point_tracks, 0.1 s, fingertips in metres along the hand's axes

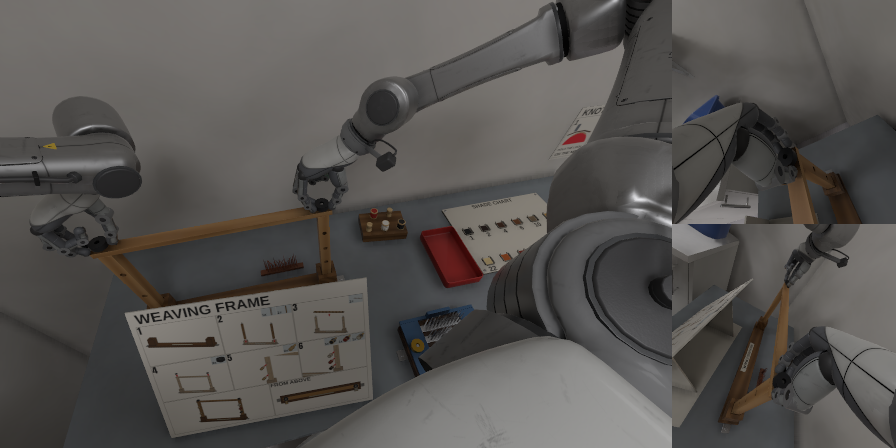R -29 -41 602, -1 65 76, -100 -3 1, 22, tips 15 31 134, 26 68 135, 6 70 135, -11 46 60. L -435 33 538, 0 66 75, 92 -30 26, 28, tips 15 -28 134, 26 -73 135, 6 -72 135, -11 -43 71. Base. Head -34 49. Camera 735, 0 -66 -75
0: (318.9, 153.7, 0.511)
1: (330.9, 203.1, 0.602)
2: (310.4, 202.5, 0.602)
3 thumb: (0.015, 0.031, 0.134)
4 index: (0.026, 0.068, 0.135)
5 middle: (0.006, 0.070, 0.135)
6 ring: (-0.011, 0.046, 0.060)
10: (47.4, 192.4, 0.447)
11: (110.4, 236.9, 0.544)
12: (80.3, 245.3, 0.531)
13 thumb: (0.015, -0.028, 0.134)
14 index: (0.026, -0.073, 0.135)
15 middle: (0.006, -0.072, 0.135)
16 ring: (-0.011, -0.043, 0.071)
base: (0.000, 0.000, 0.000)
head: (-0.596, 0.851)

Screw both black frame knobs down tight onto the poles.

0: (318.4, 153.6, 0.511)
1: (327.0, 202.8, 0.602)
2: (313.7, 202.4, 0.602)
3 thumb: (0.007, 0.053, 0.127)
4 index: (0.026, 0.065, 0.134)
5 middle: (0.006, 0.058, 0.130)
6 ring: (-0.011, 0.045, 0.061)
10: (46.7, 192.7, 0.447)
11: (108.3, 239.9, 0.540)
12: (81.4, 242.9, 0.535)
13 thumb: (0.015, -0.027, 0.134)
14 index: (0.026, -0.069, 0.135)
15 middle: (0.006, -0.069, 0.135)
